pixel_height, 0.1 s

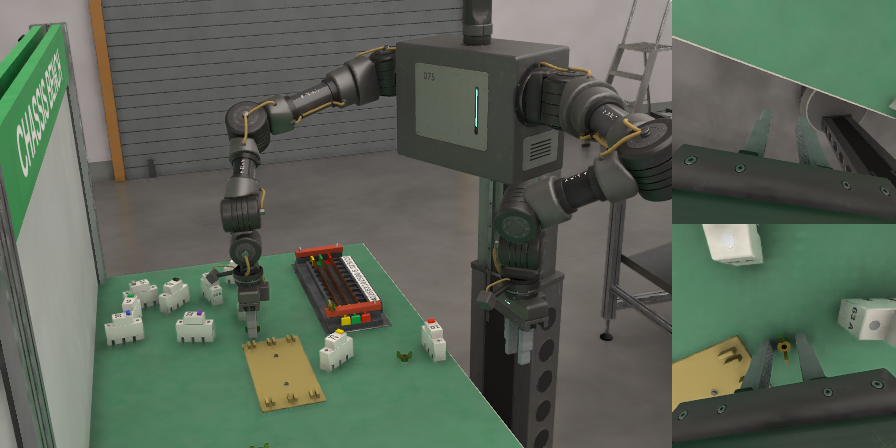R -231 881 1659, 0 100 0, -6 0 100, 30. L 302 753 1291, 0 100 0, -36 0 93, 31. Base. Camera 895, -1 35 94, 100 4 0

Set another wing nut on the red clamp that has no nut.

R252328015500500500477 L517351142 B500500500
